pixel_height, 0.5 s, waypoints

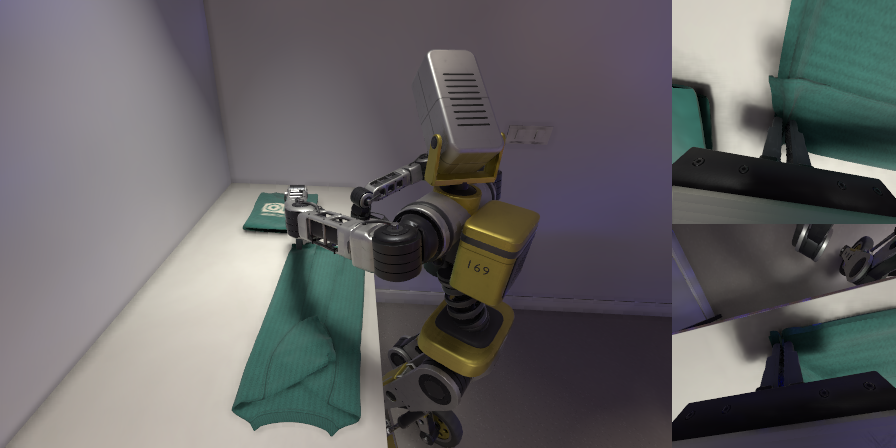R 94 668 973, -1 100 0, -6 0 -100, 3. L -123 668 995, 0 100 0, -6 0 -100, 8. Base. Camera 685, 1 50 87, 100 -2 0

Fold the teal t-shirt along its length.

R357247022501500499501 L298243021499501500499 B500500500
